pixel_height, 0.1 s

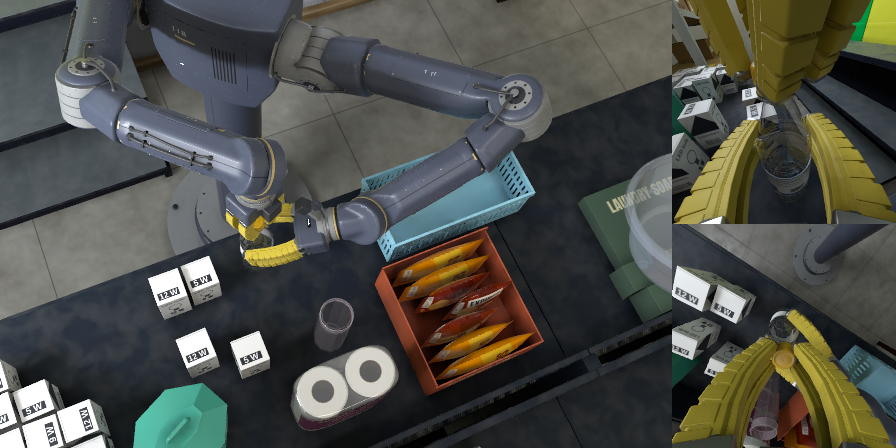R -35 1290 501, 0 100 0, 67 0 75, 20. L -52 1375 497, -96 26 -12, -13 0 99, 56. Camera 1500, 8 93 36, 100 -9 0

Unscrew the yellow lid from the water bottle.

R255221210500500500481 L246238125500500500491
